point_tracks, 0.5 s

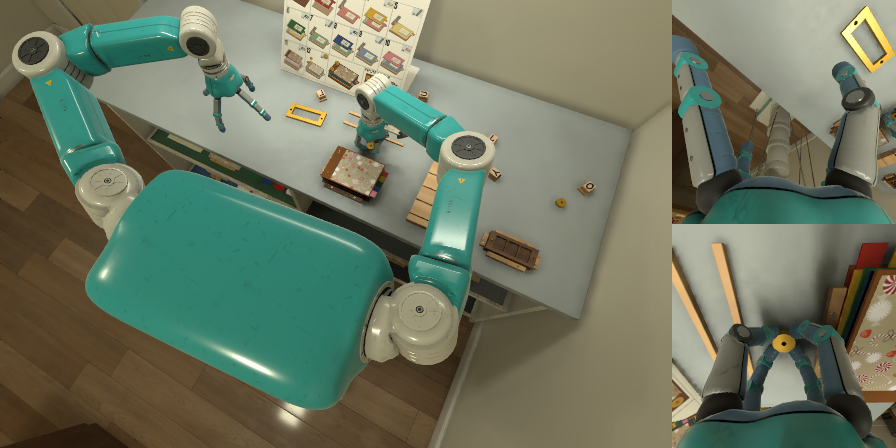R 103 -232 966, 6 35 94, -95 29 -4, 20, tips 0 -17 123, 16 0 123, 0 17 123, -17 0 123. L -253 -298 836, 7 34 94, 46 -84 28, 124, tips 0 69 123, 94 0 110, 0 -69 123, -96 0 108. Base. Camera 845, -6 -34 -94
0: (371.7, 118.4, 0.853)
1: (376.4, 142.7, 0.967)
2: (363.6, 146.5, 0.965)
3: (0.000, -0.017, 0.123)
4: (0.016, 0.000, 0.123)
5: (0.000, 0.017, 0.123)
6: (-0.017, 0.000, 0.123)
10: (217.2, 69.9, 0.723)
11: (251.1, 86.1, 0.855)
12: (220.4, 128.1, 0.816)
13: (0.000, 0.069, 0.123)
14: (0.094, 0.000, 0.110)
15: (0.000, -0.069, 0.123)
16: (-0.096, 0.000, 0.108)
base: (0.000, 0.000, 0.000)

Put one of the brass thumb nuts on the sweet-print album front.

0: (365.2, 107.7, 0.805)
1: (368.2, 134.9, 0.919)
2: (360.3, 138.2, 0.916)
3: (0.000, -0.008, 0.119)
4: (0.003, 0.000, 0.116)
5: (0.000, 0.004, 0.117)
6: (-0.003, 0.000, 0.116)
10: (217.2, 69.9, 0.723)
11: (251.1, 86.2, 0.855)
12: (220.5, 128.0, 0.816)
14: (0.096, 0.000, 0.109)
16: (-0.096, 0.000, 0.109)
